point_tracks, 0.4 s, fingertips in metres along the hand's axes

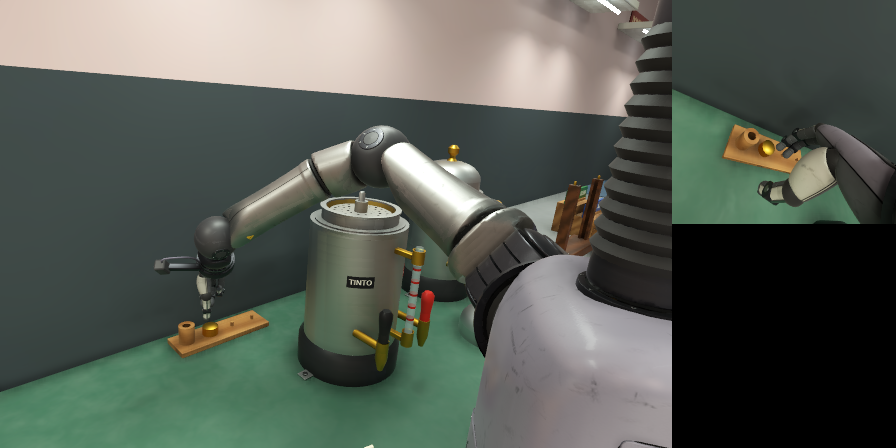R -250 161 824, -11 96 27, -25 -29 92, 43, tips 12 12 104, 20 67 106, 5 67 106, -8 34 56. Base. Camera 525, 7 -95 -29
0: (208.1, 248.1, 0.792)
1: (205.5, 314.3, 0.796)
2: (206.5, 299.0, 0.853)
3 thumb: (0.012, 0.012, 0.104)
4 index: (0.020, 0.067, 0.106)
5 middle: (0.005, 0.067, 0.106)
6 ring: (-0.008, 0.034, 0.056)
base: (0.000, 0.000, 0.000)

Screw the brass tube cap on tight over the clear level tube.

0: (208.2, 250.8, 0.865)
1: (208.5, 311.2, 0.870)
2: (209.3, 297.1, 0.928)
3 thumb: (0.012, 0.011, 0.104)
6 ring: (-0.008, 0.033, 0.055)
